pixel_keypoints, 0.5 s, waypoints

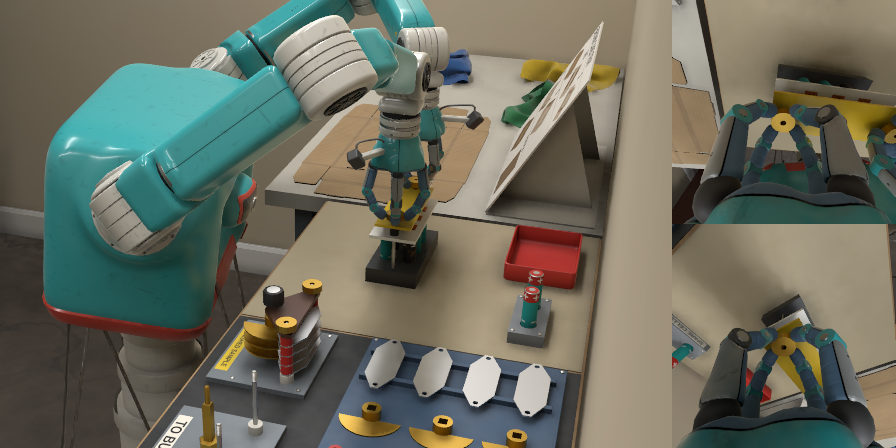R 89 -19 1476, -2 90 43, 5 -42 90, 23, tips 0 -19 124, 19 0 123, 0 18 124, -19 0 124. L 130 -74 1592, -2 90 43, 59 35 -73, 23, tips 0 18 124, 19 0 123, 0 -19 124, -18 0 124. Base. Camera 1536, 1 -90 -43

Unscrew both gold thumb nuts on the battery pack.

R562369500564485507552476493t500512494i487500494m500485491r515500492 L582326500585433508571429493t500486492i481500490m500520489r519500490 B500500500
